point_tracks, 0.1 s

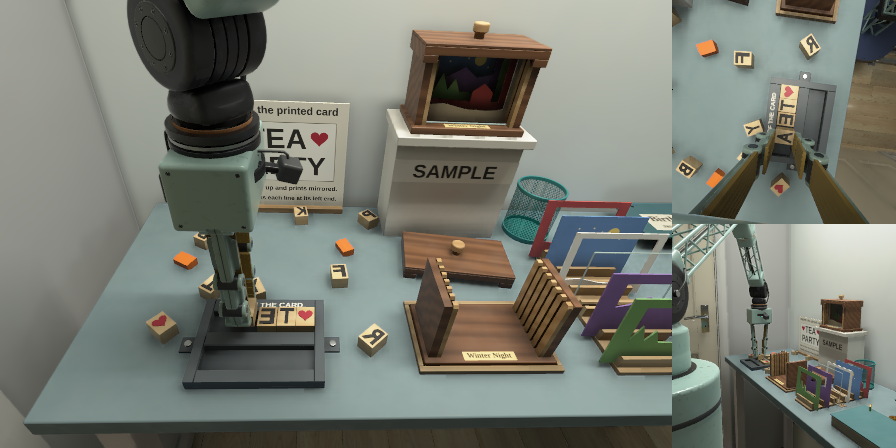R -134 105 530, -5 80 60, 3 60 -80, 33. Camera 471, 5 -80 -60
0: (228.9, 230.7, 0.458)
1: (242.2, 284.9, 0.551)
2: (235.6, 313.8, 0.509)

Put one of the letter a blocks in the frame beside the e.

0: (231.1, 240.6, 0.467)
1: (242.3, 300.3, 0.547)
2: (240.0, 311.3, 0.531)
